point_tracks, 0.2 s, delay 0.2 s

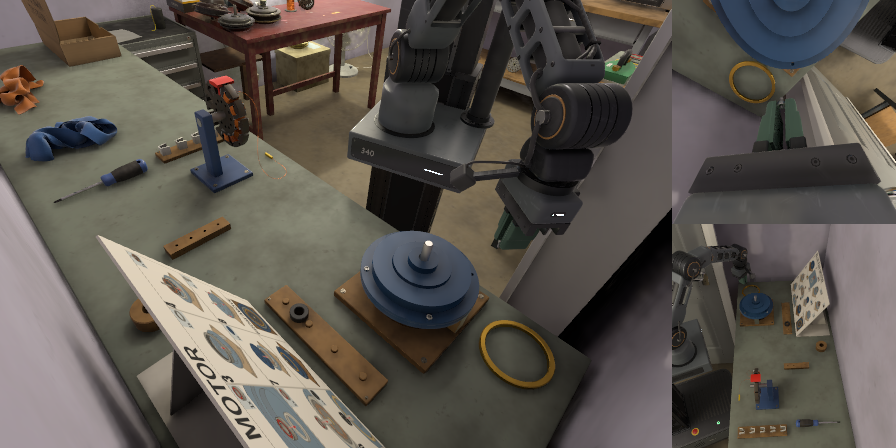R 256 19 534, -6 73 68, -10 -69 72, 8. Base. Camera 547, 5 -73 -68
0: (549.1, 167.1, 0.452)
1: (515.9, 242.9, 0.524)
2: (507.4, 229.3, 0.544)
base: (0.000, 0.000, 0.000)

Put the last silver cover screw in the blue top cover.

0: (545.9, 196.8, 0.479)
1: (514.1, 263.2, 0.554)
2: (508.2, 253.3, 0.568)
